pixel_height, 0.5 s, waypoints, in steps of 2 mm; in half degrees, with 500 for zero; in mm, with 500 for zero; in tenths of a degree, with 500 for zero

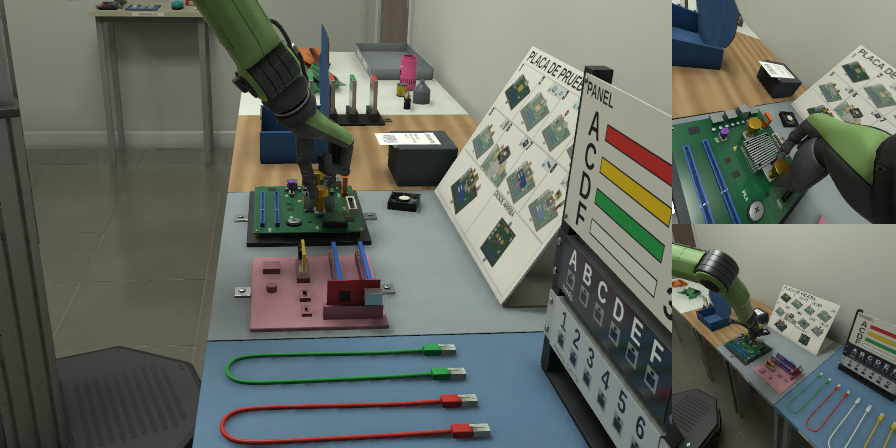R -17 401 1095, -3 100 1, 82 2 58, 6, tips 8 32 125, 22 63 126, 7 44 70, -10 41 62. Base. Camera 1273, 1 39 92, 100 -2 0

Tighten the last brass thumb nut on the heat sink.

R319186436500500500506t507495500i493506500m500500499r500500500 B500500500
